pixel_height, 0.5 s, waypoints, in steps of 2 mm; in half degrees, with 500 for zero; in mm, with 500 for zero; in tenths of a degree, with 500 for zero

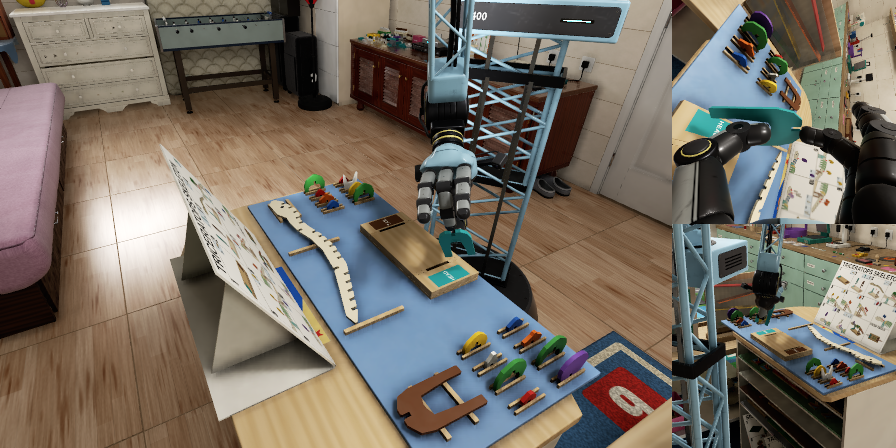R 204 415 585, -7 52 -85, -40 -79 -46, 34, tips 0 -28 158, 30 95 176, 0 29 160, -30 96 175. Base. Camera 1348, 0 56 83, 100 1 0

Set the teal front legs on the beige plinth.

R454229467484462515485t500517491i500500500m500475487r500500500
